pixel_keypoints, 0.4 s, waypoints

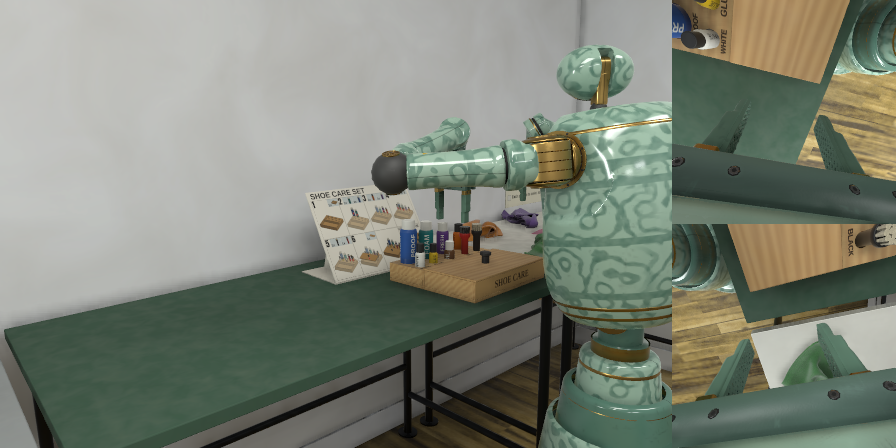R 604 -79 1633, 2 98 17, -63 -12 76, 69. L 304 -20 1406, 3 98 19, 64 12 -76, 70. Base. Camera 466, -3 -98 -18

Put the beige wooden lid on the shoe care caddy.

R698400499710461499683457500 L611415491624487490597481491 B500500500
